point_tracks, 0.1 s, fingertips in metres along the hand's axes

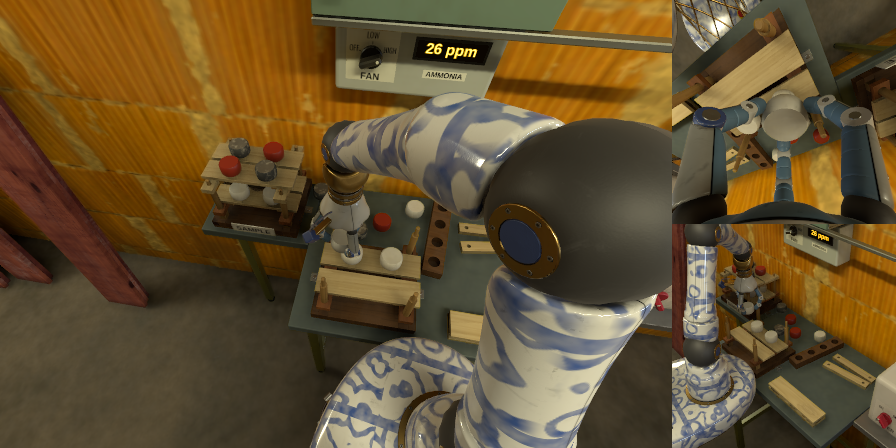R 16 32 661, 0 57 82, -32 -78 54, 49, tips 0 -31 146, 29 17 146, -29 16 147. Base. Head 18 55. Camera 1556, 0 -57 -82
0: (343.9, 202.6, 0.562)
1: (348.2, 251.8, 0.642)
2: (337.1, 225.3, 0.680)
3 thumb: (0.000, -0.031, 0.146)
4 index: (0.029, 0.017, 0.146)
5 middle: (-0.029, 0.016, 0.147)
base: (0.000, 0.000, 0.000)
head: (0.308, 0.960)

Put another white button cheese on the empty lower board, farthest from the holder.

0: (348.4, 229.6, 0.576)
1: (349.6, 272.1, 0.658)
2: (343.1, 250.3, 0.689)
3 thumb: (0.000, -0.028, 0.145)
4 index: (0.024, 0.013, 0.144)
5 middle: (-0.023, 0.013, 0.145)
